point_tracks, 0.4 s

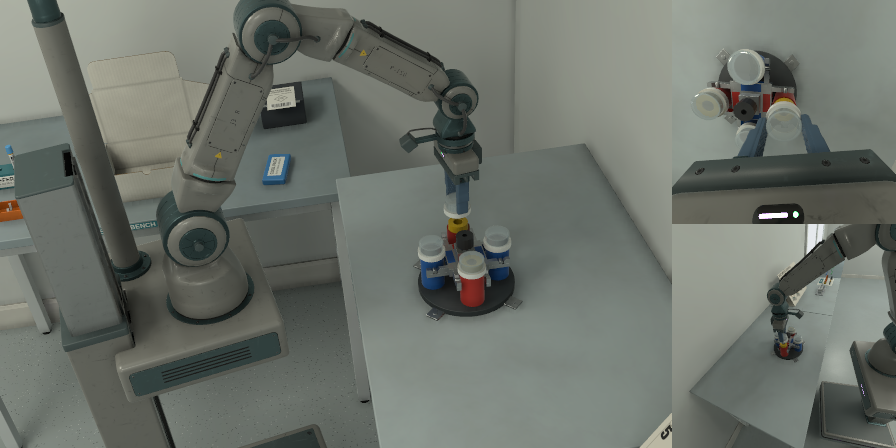R 227 -46 1648, 11 80 60, -25 -56 79, 44. Base. Camera 1976, -11 -80 -60
0: (454.4, 144.3, 1.576)
1: (462.2, 207.8, 1.623)
2: (450.0, 189.6, 1.673)
base: (0.000, 0.000, 0.000)

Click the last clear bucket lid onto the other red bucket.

0: (454.7, 148.9, 1.583)
1: (461.5, 210.6, 1.633)
2: (451.2, 195.2, 1.675)
